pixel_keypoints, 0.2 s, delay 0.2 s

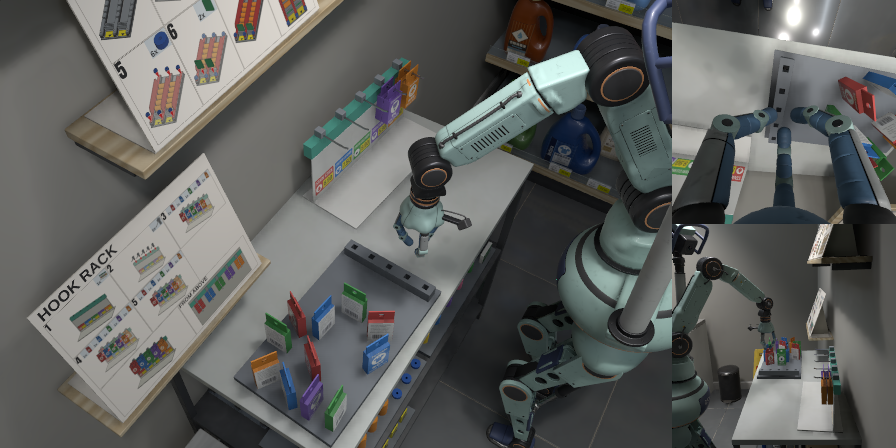R 177 42 1430, 1 62 78, -82 45 -35, 19, tips 0 -17 146, 15 9 146, -15 9 146. Base. Camera 2184, 0 -62 -79

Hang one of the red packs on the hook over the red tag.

R584476500587521501571535499t500500500i500500500m500500500 B505546500
